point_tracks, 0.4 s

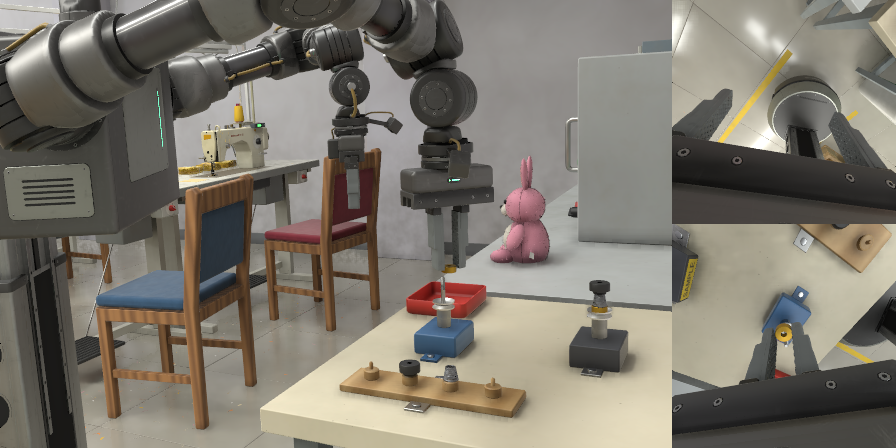R 147 46 979, 5 98 17, -96 10 -26, 19. L 35 -50 1429, 5 98 17, -3 17 -98, 110. Camera 351, -5 -98 -17
0: (445.1, 166.7, 0.959)
1: (461.1, 256.6, 0.984)
2: (434.0, 259.8, 0.974)
10: (350.2, 133.5, 1.408)
11: (352.9, 201.6, 1.365)
12: (353.6, 192.1, 1.493)

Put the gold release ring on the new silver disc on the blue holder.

0: (438.8, 172.2, 0.990)
1: (453.0, 259.3, 1.015)
2: (429.5, 262.1, 1.006)
10: (350.3, 133.5, 1.408)
11: (353.0, 201.6, 1.365)
12: (353.7, 192.1, 1.493)
